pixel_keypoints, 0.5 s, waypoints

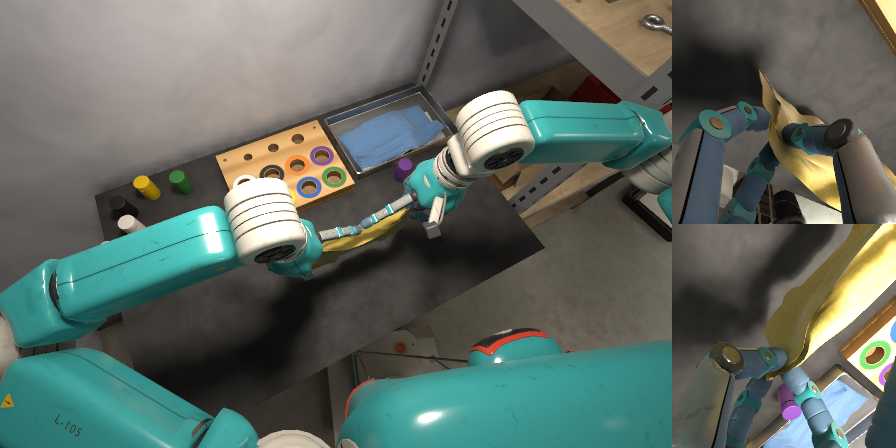R 133 -26 556, -22 37 90, -41 -88 26, 0, tips 0 -8 120, 101 0 104, 0 6 119, -22 0 123. L -55 54 523, 7 26 96, -40 -88 27, 0, tips 0 7 120, 21 0 123, 0 -6 119, -99 0 106. Base. Camera 642, 4 -40 -91

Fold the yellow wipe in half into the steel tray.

R600401500566455507561444503t500507496i500500500m500491494r500500500 L441501495454510499458526503t500493496i500500501m500510494r501500501 B500500500
